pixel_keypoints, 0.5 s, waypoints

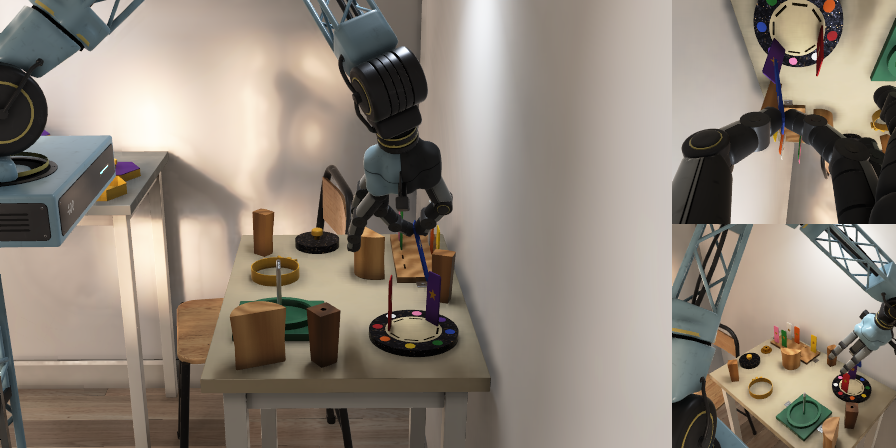R 122 0 1357, 18 68 71, -98 6 20, 0, tips 0 -13 175, 30 94 176, 0 8 178, -30 94 176. Camera 1462, -1 -94 -34

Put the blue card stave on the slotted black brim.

R577488517591564516578564516t500510496i500500500m500485493r500501500
